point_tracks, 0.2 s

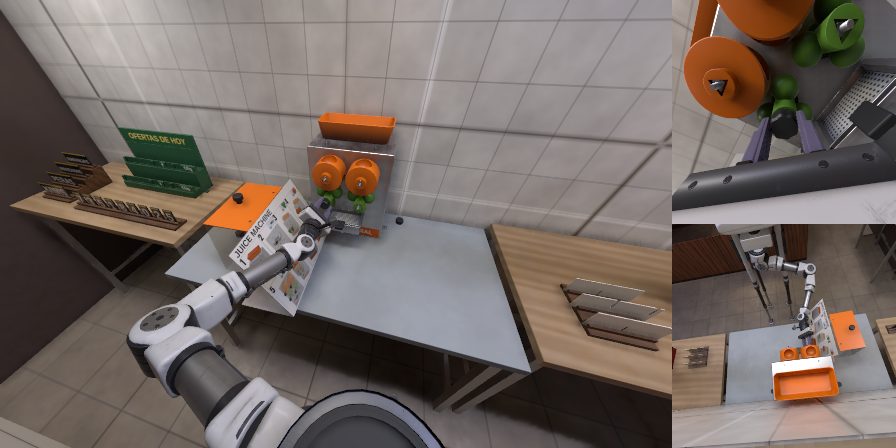R -42 -71 831, 27 -63 73, 66 67 34, 34. Base. Camera 716, 0 -76 -65
0: (312.6, 224.4, 0.744)
1: (318.7, 198.6, 0.821)
2: (328.6, 208.9, 0.840)
base: (0.000, 0.000, 0.000)

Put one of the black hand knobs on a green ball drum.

0: (313.1, 224.5, 0.746)
1: (322.5, 198.9, 0.820)
2: (325.5, 208.8, 0.847)
